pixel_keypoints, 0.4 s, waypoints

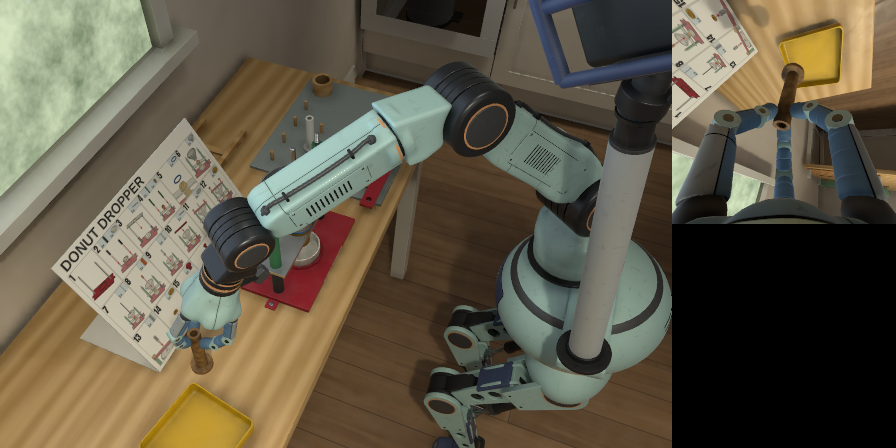R -220 176 985, -38 65 66, 19 76 -63, 16, tips 0 -17 146, 15 8 146, -13 7 145. Base. Camera 1120, 0 -64 -77

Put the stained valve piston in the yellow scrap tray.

R365706548347757536350774546t500509496i492494495m507494496
